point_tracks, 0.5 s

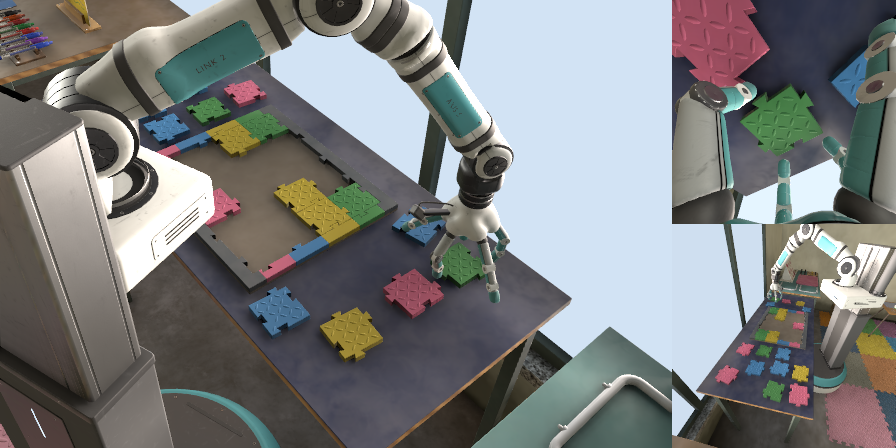R 237 62 1252, -4 72 70, 77 -42 47, 108, tips 0 -62 146, 112 -36 129, 36 50 146, -36 50 146, -112 -37 129. Base. Camera 938, 3 -71 -70
0: (471.0, 209.7, 1.168)
1: (436.1, 271.1, 1.222)
2: (482.0, 241.1, 1.282)
3: (0.000, -0.062, 0.146)
4: (0.112, -0.036, 0.129)
5: (0.036, 0.050, 0.146)
6: (-0.036, 0.050, 0.146)
7: (-0.112, -0.037, 0.129)
base: (0.000, 0.000, 0.000)

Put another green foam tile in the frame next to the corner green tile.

0: (470.1, 213.6, 1.176)
1: (437.8, 273.0, 1.232)
2: (479.3, 245.8, 1.287)
3: (0.000, -0.055, 0.146)
4: (0.110, -0.036, 0.131)
5: (0.033, 0.044, 0.146)
6: (-0.033, 0.044, 0.146)
7: (-0.110, -0.036, 0.131)
